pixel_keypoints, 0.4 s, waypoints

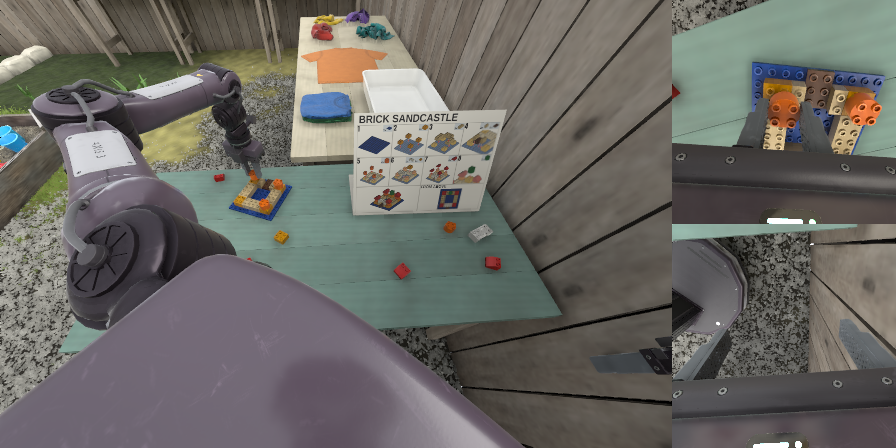R 439 193 320, 0 56 83, 100 -8 6, 110. L -282 -175 767, 0 57 82, 95 25 -18, 30. Base. Head 39 55. Camera 596, 0 -56 -83

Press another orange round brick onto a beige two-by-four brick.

R899690498 L403379510418425513413422506 B500500500 E499500
